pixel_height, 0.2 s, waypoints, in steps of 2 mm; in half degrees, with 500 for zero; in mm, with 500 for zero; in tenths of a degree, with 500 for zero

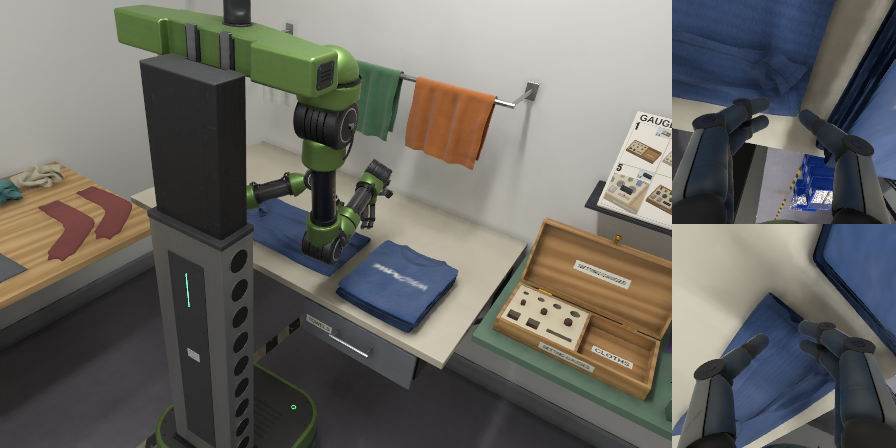R 180 951 1534, 0 100 0, 18 0 -98, 32, tips 0 -25 145, 12 24 147, -12 24 147. L 61 961 1390, 0 100 0, 91 0 -42, 32, tips 0 25 145, 12 -24 146, -12 -24 146. Base. Camera 1854, 4 53 84, 100 -8 0

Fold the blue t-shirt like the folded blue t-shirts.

R361219452501501500501t500500500i500501500m500500500 L329244446500500500501t500501500i500500500m500499500 B497492500
